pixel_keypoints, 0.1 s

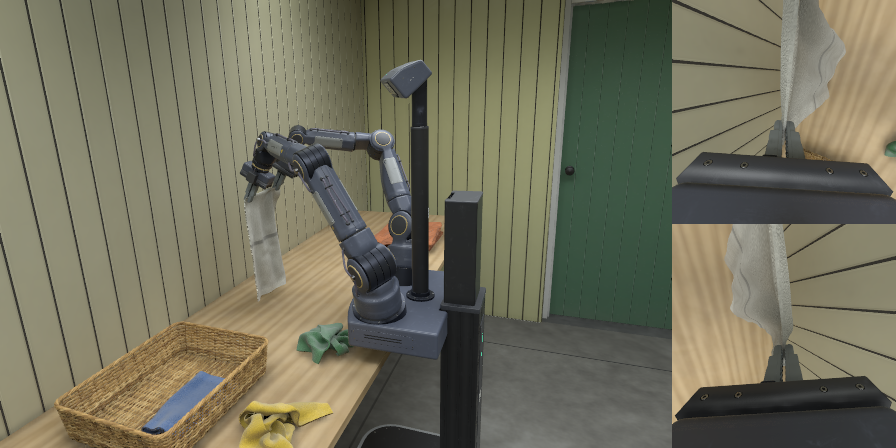R -233 -147 1893, -41 80 43, -83 -53 20, 4. L -311 -93 1724, -40 81 43, 83 52 -21, 4. Base. Camera 1612, -5 -96 -28

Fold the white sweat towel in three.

R451410504441451504440448503 L425425503415468503412466502 B500500500
